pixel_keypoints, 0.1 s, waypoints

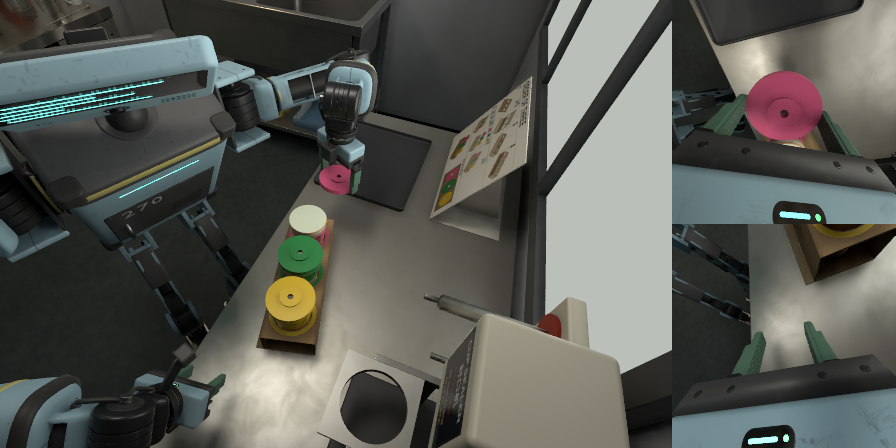R -243 281 640, 11 10 99, 97 20 -13, 55. L 7 -117 867, -3 64 77, 66 59 -46, 96. Base. Camera 751, 3 -64 -77

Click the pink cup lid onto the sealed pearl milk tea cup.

R329766500 L497375471509455475483418475 B500500500
